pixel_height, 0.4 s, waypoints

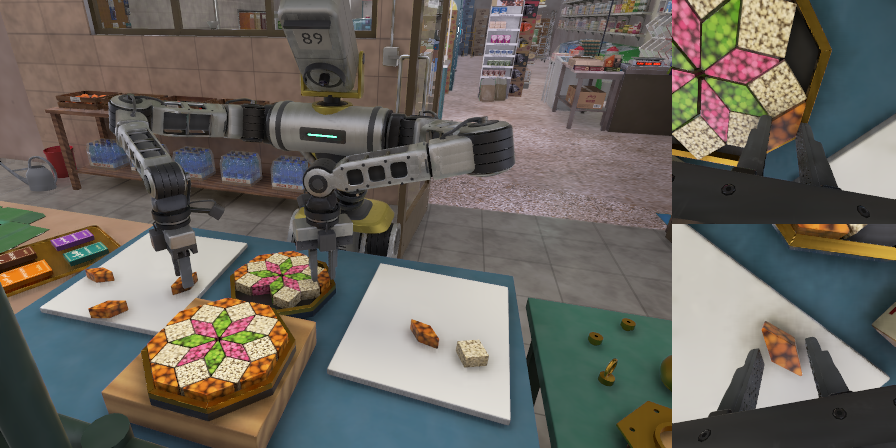R -314 474 714, 0 100 0, 57 0 -82, 43. L -26 469 715, 0 100 0, 97 0 26, 26. Base. Camera 518, 0 44 90, 100 0 0

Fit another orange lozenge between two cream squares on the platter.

R182275043500500500480 L322272049500500500515 B500500500
